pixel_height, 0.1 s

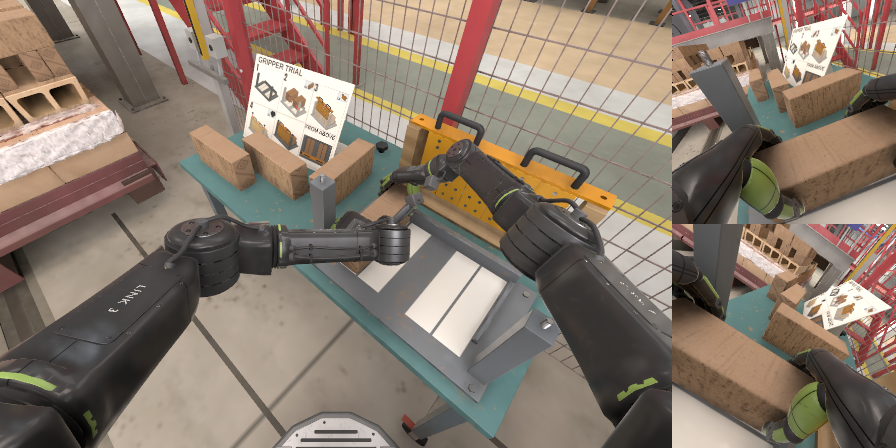R 163 582 561, -13 99 -6, -75 -6 65, 75, tips 16 3 124, 21 92 126, 4 92 126, -13 92 122, -29 95 107. L 60 576 448, 19 92 35, 76 9 -65, 71, tips 12 -1 124, 20 -90 126, 2 -85 127, -13 -90 122, -28 -91 108. Base. Head 0 50. Camera 683, 0 77 64, 100 0 0

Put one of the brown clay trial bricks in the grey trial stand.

R396200109500500500503t500498500i500499500m500500500r500500500l502502500 L358232111498502499508t502500500i501498500m502487498r500498500l501500500 B500500500
